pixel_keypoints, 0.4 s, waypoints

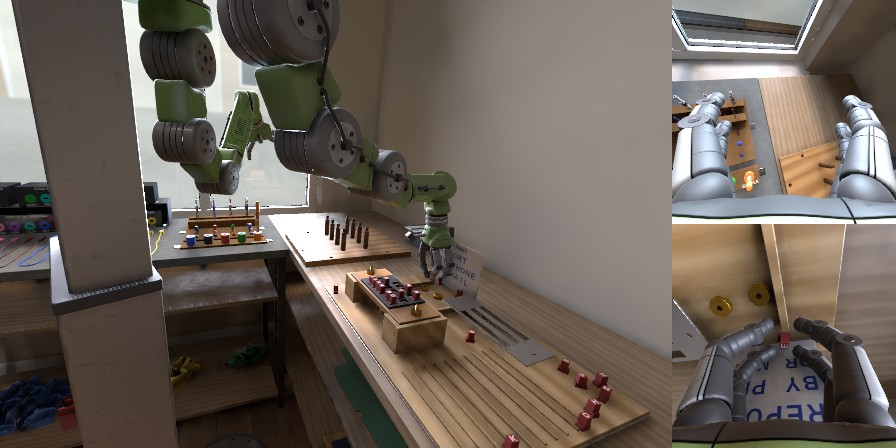R 291 142 922, 6 95 30, -24 -28 93, 21, tips 18 -19 147, 18 19 147, -18 18 146, -18 -18 147. L -276 -297 1255, 6 38 92, 98 -22 2, 126, tips 18 74 147, 18 -74 147, -18 -74 147, -18 74 147. Base. Camera 425, 5 -96 -27

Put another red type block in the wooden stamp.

R598515501602578496593567505t500500500i500501500r500500500 L422359501 B500500500
